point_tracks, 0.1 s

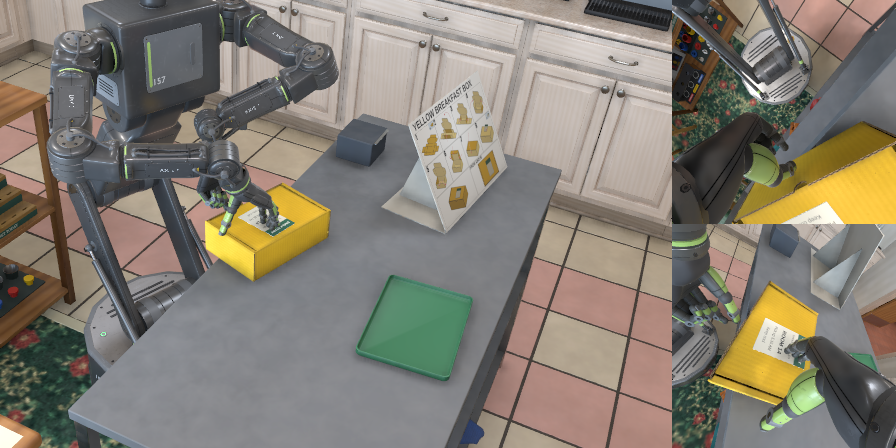R -208 4 1724, -23 83 51, 74 -19 65, 96, tips 15 -12 123, 21 106 124, 3 109 123, -12 107 121, -28 105 102. L -252 -38 1879, 50 86 5, 58 -30 -76, 8, tips 15 -30 124, 15 -64 125, 7 -43 74, -10 -40 66, -21 -39 59. Base. Camera 1946, 8 -81 -58
0: (252.9, 179.3, 1.663)
1: (222.4, 229.7, 1.686)
2: (264.0, 219.9, 1.761)
3: (0.015, -0.012, 0.123)
4: (0.021, 0.106, 0.124)
5: (0.003, 0.109, 0.123)
6: (-0.012, 0.107, 0.121)
7: (-0.028, 0.105, 0.102)
10: (208.7, 165.5, 1.873)
11: (236.1, 205.8, 1.869)
12: (230.6, 209.3, 1.890)
13: (0.015, -0.030, 0.124)
14: (0.015, -0.064, 0.125)
15: (0.007, -0.043, 0.074)
16: (-0.010, -0.040, 0.066)
17: (-0.021, -0.039, 0.059)
base: (0.000, 0.000, 0.000)

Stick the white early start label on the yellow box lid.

0: (243.5, 181.4, 1.682)
1: (213.6, 231.6, 1.702)
2: (253.5, 220.8, 1.782)
4: (0.021, 0.107, 0.124)
5: (0.002, 0.106, 0.126)
6: (-0.013, 0.107, 0.122)
7: (-0.028, 0.104, 0.102)
10: (209.1, 166.4, 1.872)
11: (236.6, 206.6, 1.868)
12: (231.1, 210.1, 1.889)
15: (0.007, -0.043, 0.073)
